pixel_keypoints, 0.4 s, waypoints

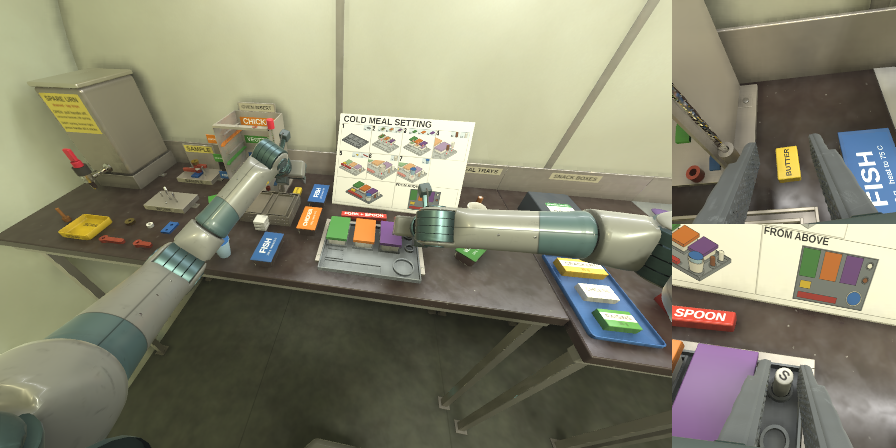R 221 17 734, 12 4 99, 99 11 -12, 28. L -146 -158 883, 8 4 100, 99 7 -8, 51. Base. Camera 540, 0 -74 -67

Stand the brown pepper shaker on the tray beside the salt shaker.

R583502492565503493582505493 L449420500468433500449431501 B500499500
